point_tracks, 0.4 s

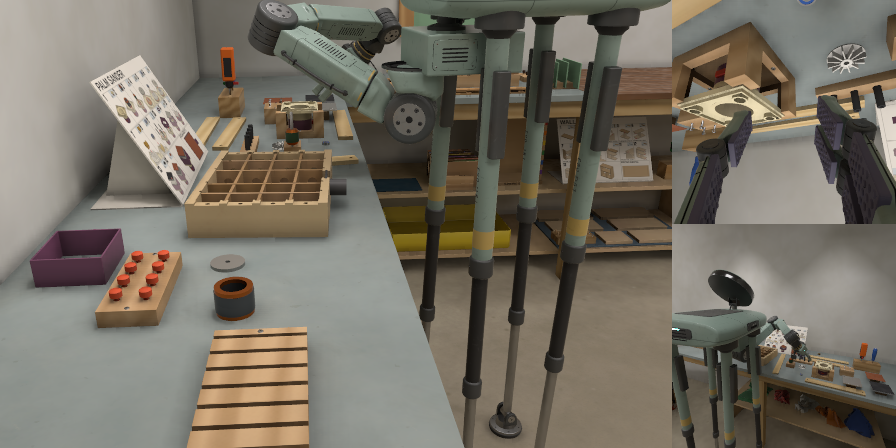R -27 -374 1725, -63 56 53, -40 35 -85, 53. Base. Camera 455, -1 -93 -38
0: (353.1, 59.3, 1.661)
1: (330.7, 87.4, 1.756)
2: (319.9, 91.7, 1.695)
base: (0.000, 0.000, 0.000)

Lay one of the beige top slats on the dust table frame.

0: (353.2, 59.3, 1.661)
1: (330.8, 87.3, 1.756)
2: (319.9, 91.6, 1.694)
base: (0.006, -0.059, -0.063)
